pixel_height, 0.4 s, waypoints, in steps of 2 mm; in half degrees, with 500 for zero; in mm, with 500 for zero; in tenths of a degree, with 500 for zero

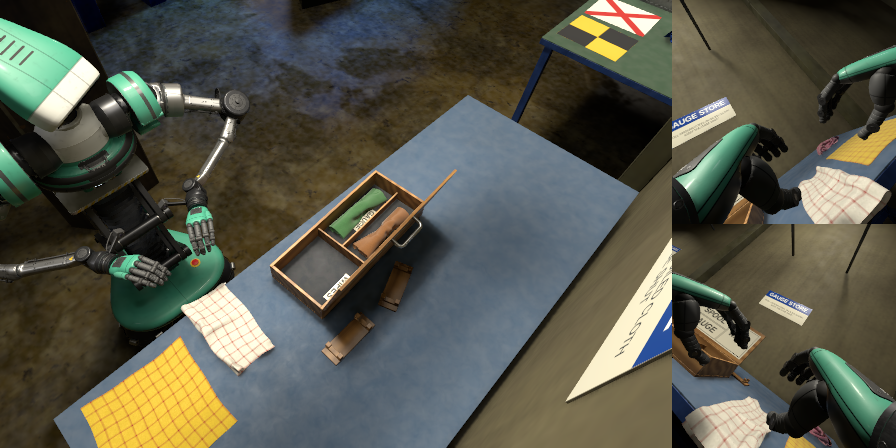R -474 1112 576, 80 54 -25, 52 -84 -16, 54, tips 15 12 124, 21 81 126, 4 81 125, -13 82 121, -27 84 110. L -381 1113 667, 25 56 -79, -17 83 53, 54, tips 15 -12 124, 21 -81 125, 4 -82 125, -13 -82 121, -27 -83 109. Base. Camera 2069, 2 82 57, 100 -2 0

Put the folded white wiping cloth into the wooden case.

R180297417495503482501t500499500i500500500m500500500r500500500l500500500 L210275417481496494501t500501500i500500500m500500500r500500500l500500500 B500500500
